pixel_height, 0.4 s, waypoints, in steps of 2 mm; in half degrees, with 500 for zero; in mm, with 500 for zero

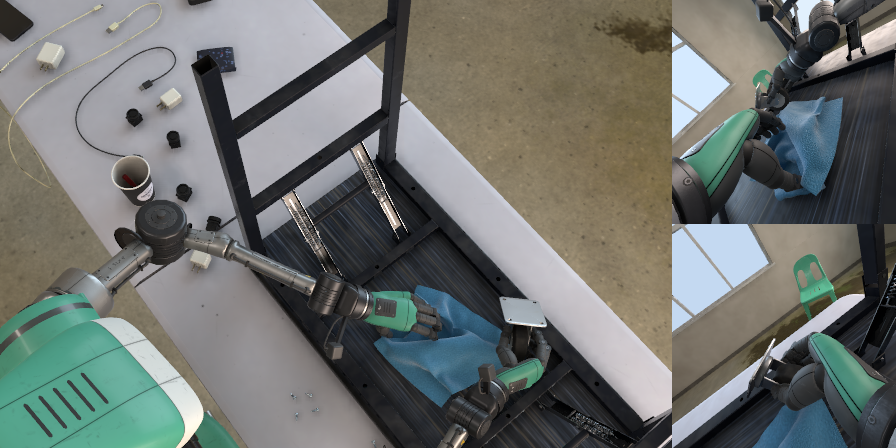R 335 1524 458, 8 39 92, 100 0 -9, 32, tips 14 22 124, 18 69 125, 4 69 125, -13 68 122, -28 64 109. L 124 1552 464, 35 94 -4, -93 35 11, 79, tips 15 -1 125, 21 -94 125, 4 -95 125, -12 -95 121, -27 -93 108. Camera 2340, -1 91 41, 100 2 0

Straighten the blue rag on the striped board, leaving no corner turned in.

R520331409500500500485t502547478i501472489m501485494r501492498l501500500 L397327393500500500505t500505499r500500500l499498499
